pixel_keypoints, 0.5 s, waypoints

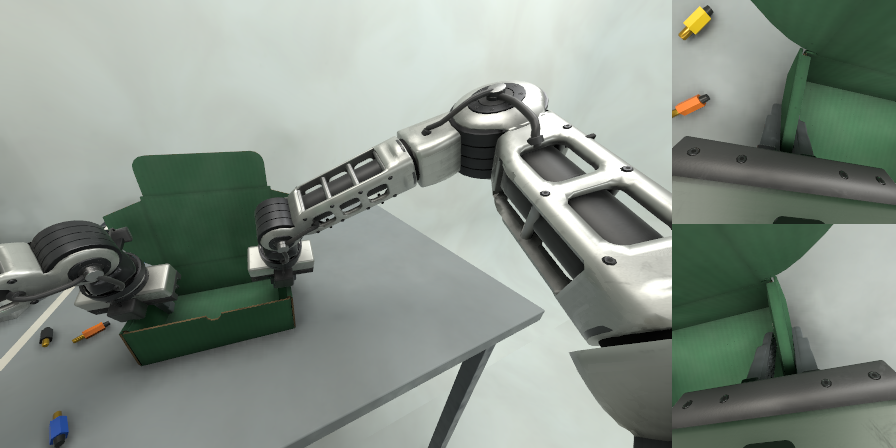R -114 123 487, -15 59 79, 96 -11 26, 22. L -333 161 431, -13 61 78, 96 -12 25, 9. Base. Head -25 27. Camera 358, 0 -89 -45

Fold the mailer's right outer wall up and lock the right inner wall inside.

R446560534442597532456593524 L290592506333625502322629508 B500500500
